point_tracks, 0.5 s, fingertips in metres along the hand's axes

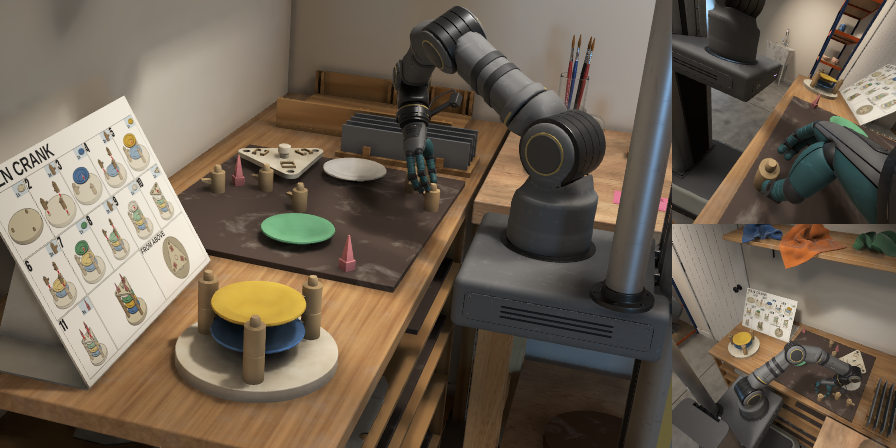R 174 -78 1936, 32 93 21, -40 33 -86, 39, tips 12 14 104, 18 65 105, 4 65 105. Base. Camera 1589, 6 -92 -39
0: (408.7, 120.9, 1.911)
1: (432.9, 177.0, 1.962)
2: (422.8, 186.2, 1.911)
3 thumb: (0.012, 0.014, 0.104)
4 index: (0.018, 0.065, 0.105)
5 middle: (0.004, 0.065, 0.105)
base: (0.000, 0.000, 0.000)

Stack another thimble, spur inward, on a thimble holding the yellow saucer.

0: (411.8, 133.8, 1.918)
1: (435.8, 189.5, 1.967)
2: (426.0, 198.9, 1.918)
3 thumb: (0.012, 0.015, 0.104)
4 index: (0.018, 0.063, 0.105)
5 middle: (0.004, 0.064, 0.105)
